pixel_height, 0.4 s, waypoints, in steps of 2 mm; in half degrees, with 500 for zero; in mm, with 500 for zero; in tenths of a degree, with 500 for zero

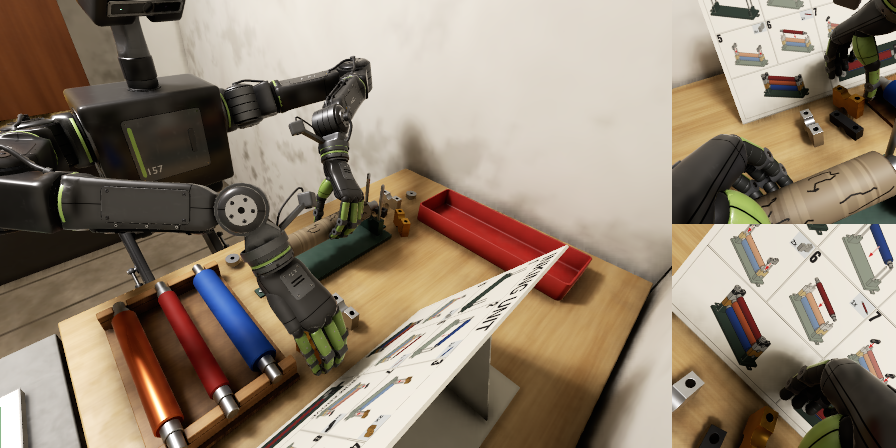R -22 436 298, 0 100 0, 78 0 -63, 75, tips 15 2 124, 21 92 126, 4 92 125, -13 92 122, -27 92 108. L -8 416 549, -32 91 -27, -67 -2 75, 38, tips 15 -21 124, 21 -74 125, 4 -74 125, -13 -72 122, -28 -74 109. Base. Camera 1321, 2 60 80, 100 -3 0

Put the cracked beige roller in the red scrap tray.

R312335442500500500499t500500500i500500500m500500500r500500500l500501500 L333158530499498499485t502471492i500517496m500509498r500504499l500501500 B500500500
